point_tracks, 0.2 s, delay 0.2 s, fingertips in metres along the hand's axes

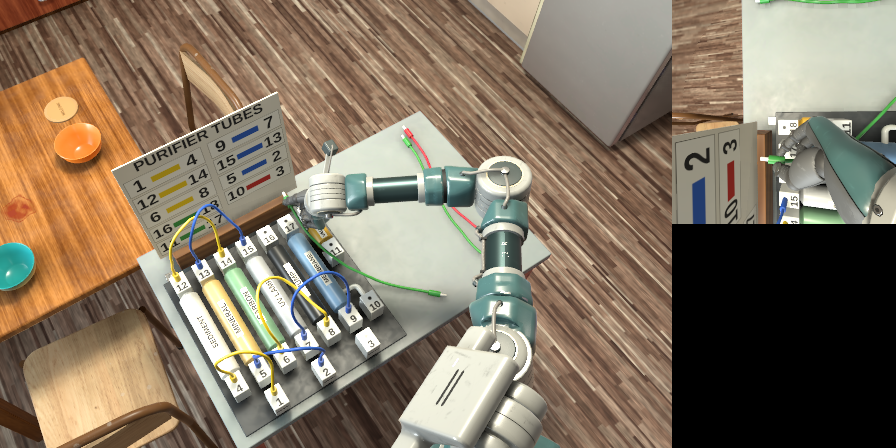R -99 -45 1370, -77 2 63, 62 21 75, 0, tips 16 36 123, 19 58 125, 7 45 63, -10 43 56, -22 42 50. Base. Camera 2092, -1 -50 -87
0: (332.0, 200.6, 1.294)
1: (287.3, 201.7, 1.363)
2: (293.4, 203.9, 1.378)
3 thumb: (0.016, 0.036, 0.123)
4 index: (0.019, 0.058, 0.125)
5 middle: (0.007, 0.045, 0.063)
6 ring: (-0.010, 0.043, 0.056)
7 little: (-0.022, 0.042, 0.050)
base: (0.000, 0.000, 0.000)

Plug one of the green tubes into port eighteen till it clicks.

0: (334.8, 197.7, 1.291)
1: (288.8, 195.1, 1.355)
2: (293.8, 199.9, 1.369)
3 thumb: (0.023, 0.059, 0.114)
4 index: (0.020, 0.036, 0.115)
6 ring: (-0.010, 0.044, 0.056)
7 little: (-0.021, 0.042, 0.050)
